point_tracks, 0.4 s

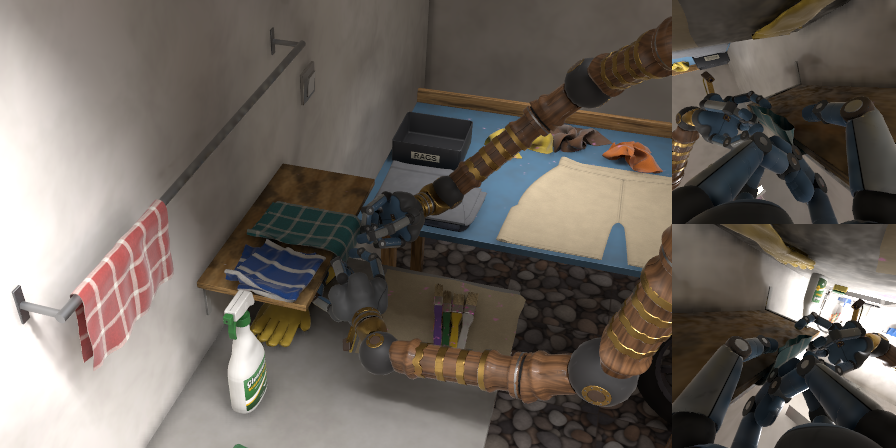R 48 30 1871, -78 38 -50, 53 -1 -85, 32, tips 0 -25 182, -26 0 110, 0 26 181, 17 0 141. L 15 83 1793, -24 -57 78, -83 54 14, 55, tips 0 47 176, -27 0 110, 0 -27 179, 14 0 140. Base. Camera 2206, -1 -81 -59
0: (396.1, 216.6, 1.930)
1: (349.9, 236.4, 1.893)
2: (362.7, 236.5, 1.849)
3: (0.000, -0.025, 0.182)
4: (-0.026, 0.000, 0.110)
5: (0.000, 0.026, 0.181)
6: (0.017, 0.000, 0.141)
10: (356.8, 297.2, 1.699)
11: (327.6, 270.6, 1.798)
12: (356.7, 252.0, 1.788)
13: (0.000, 0.047, 0.176)
14: (-0.027, 0.000, 0.110)
15: (0.000, -0.027, 0.179)
16: (0.014, 0.000, 0.140)
base: (0.000, 0.000, 0.000)

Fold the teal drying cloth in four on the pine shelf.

0: (396.1, 216.6, 1.930)
1: (353.8, 236.5, 1.879)
2: (358.7, 236.6, 1.862)
3: (0.000, 0.001, 0.171)
4: (-0.025, 0.000, 0.113)
5: (0.000, 0.013, 0.178)
6: (0.024, 0.000, 0.131)
10: (356.7, 297.2, 1.699)
11: (327.6, 270.7, 1.798)
12: (356.6, 252.1, 1.788)
14: (-0.026, 0.000, 0.114)
16: (0.021, 0.000, 0.129)
